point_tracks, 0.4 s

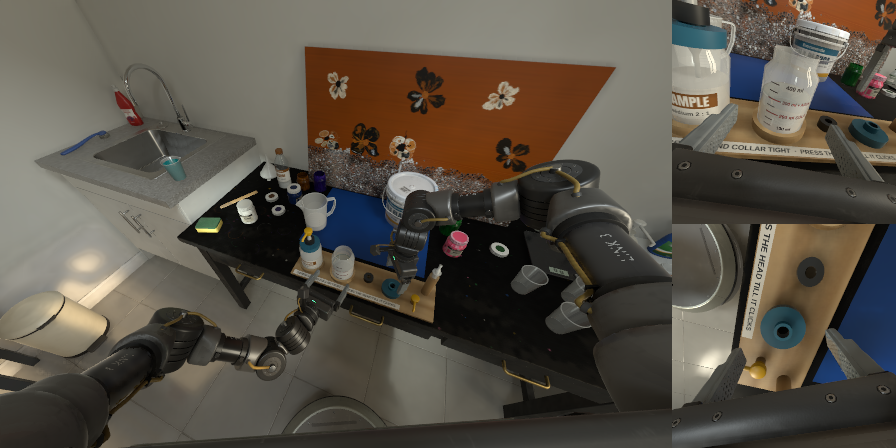R 194 172 737, -1 69 72, -15 -71 68, 95. L -16 192 755, 48 -52 70, 87 35 -34, 104. Base. Head -3 46. Camera 748, 0 -69 -72
0: (402.3, 253.6, 0.650)
1: (400.1, 291.4, 0.698)
2: (388.6, 260.8, 0.776)
10: (310.4, 308.2, 0.671)
11: (346.6, 288.2, 0.734)
12: (314.8, 272.3, 0.776)
base: (0.000, 0.000, 0.000)
head: (-0.052, 0.803)

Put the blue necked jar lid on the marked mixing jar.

0: (399.6, 264.6, 0.688)
1: (397.7, 299.8, 0.735)
2: (386.9, 269.8, 0.814)
10: (320.0, 294.7, 0.709)
11: (353.7, 276.8, 0.772)
12: (323.0, 262.2, 0.814)
